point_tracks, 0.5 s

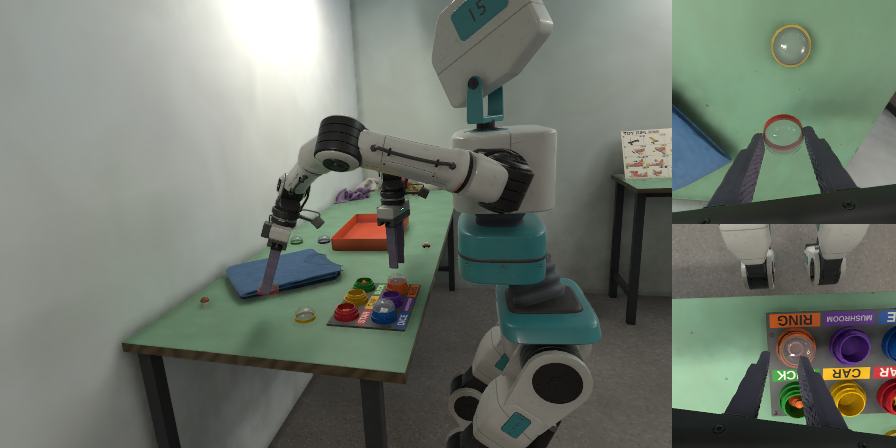R 171 105 1203, 9 97 24, -48 25 -84, 36. L -176 154 1097, -27 94 21, 4 23 -97, 51. Base. Camera 485, -9 -97 -24
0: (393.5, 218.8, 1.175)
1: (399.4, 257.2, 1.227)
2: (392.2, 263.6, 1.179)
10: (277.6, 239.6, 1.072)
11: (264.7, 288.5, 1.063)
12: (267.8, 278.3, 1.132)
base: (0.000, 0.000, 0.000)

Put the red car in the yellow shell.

0: (395.4, 214.4, 1.227)
1: (404.1, 251.9, 1.272)
2: (391.0, 256.9, 1.238)
10: (320.6, 238.9, 1.045)
11: (307.0, 287.9, 1.045)
12: (310.4, 278.7, 1.105)
